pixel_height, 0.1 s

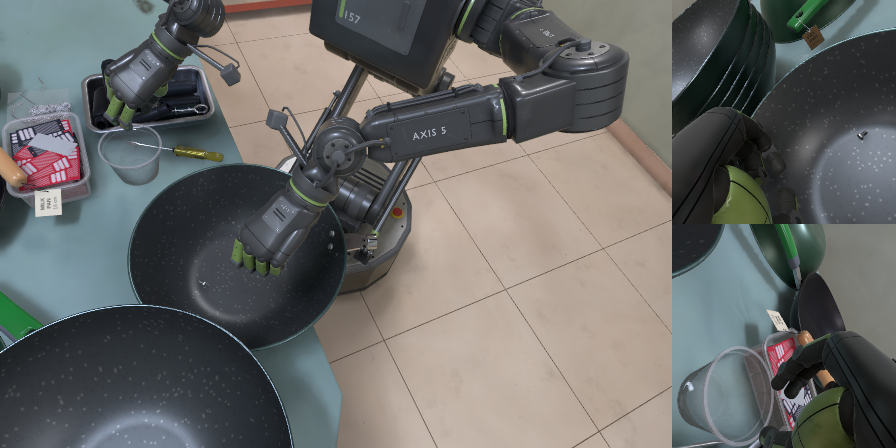R -262 610 585, -35 92 18, -56 -5 -83, 32, tips 15 23 124, 24 70 125, 7 70 125, -10 40 66, -22 39 59. L -15 607 319, 0 100 0, 73 0 69, 5, tips 17 -32 106, 18 -60 107, 6 -44 74, -10 -40 66, -21 -39 60. Camera 750, 13 83 54, 99 -16 0

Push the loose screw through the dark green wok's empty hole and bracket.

R135115146495511486501t500500500i500500500m500500500r500500500l501500499 L252258130500495500501t501500501i500498501m500500500r500500500l500500500
